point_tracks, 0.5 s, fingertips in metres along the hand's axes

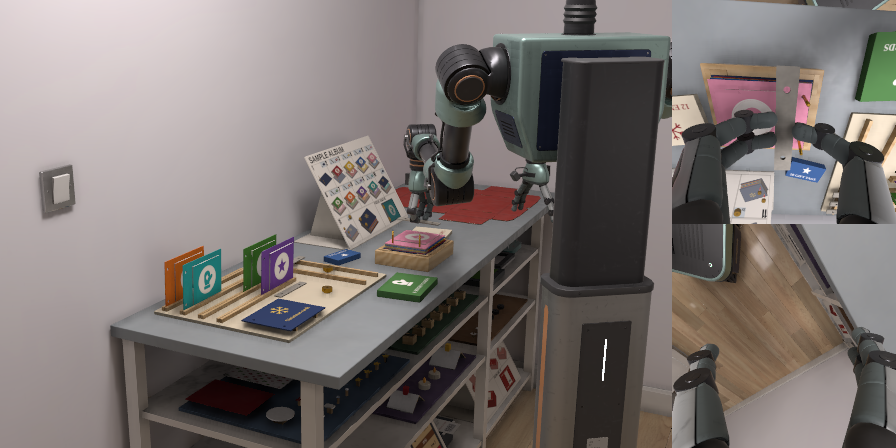R 568 -32 2478, 4 96 27, -45 -23 87, 126, tips 0 -82 142, 12 80 144, -12 80 143. L 228 -6 2376, 0 96 26, -47 23 -85, 14, tips 0 17 130, 12 -15 130, -12 -15 130. Base. Camera 741, 0 -96 -26
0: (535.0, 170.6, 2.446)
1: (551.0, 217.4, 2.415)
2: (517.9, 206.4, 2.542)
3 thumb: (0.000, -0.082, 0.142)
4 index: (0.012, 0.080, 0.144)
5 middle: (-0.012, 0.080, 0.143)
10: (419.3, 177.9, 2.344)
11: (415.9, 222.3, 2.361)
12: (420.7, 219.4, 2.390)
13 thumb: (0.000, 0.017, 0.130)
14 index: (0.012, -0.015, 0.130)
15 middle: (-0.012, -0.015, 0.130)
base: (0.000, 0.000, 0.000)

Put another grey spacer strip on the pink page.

0: (535.0, 170.6, 2.446)
1: (551.0, 217.3, 2.415)
2: (517.9, 206.4, 2.541)
3 thumb: (0.000, -0.081, 0.142)
4 index: (0.012, 0.080, 0.143)
10: (413.0, 180.5, 2.340)
11: (410.6, 224.5, 2.362)
12: (413.5, 222.8, 2.379)
13 thumb: (0.000, 0.012, 0.128)
14 index: (0.012, -0.013, 0.130)
15 middle: (-0.012, -0.011, 0.128)
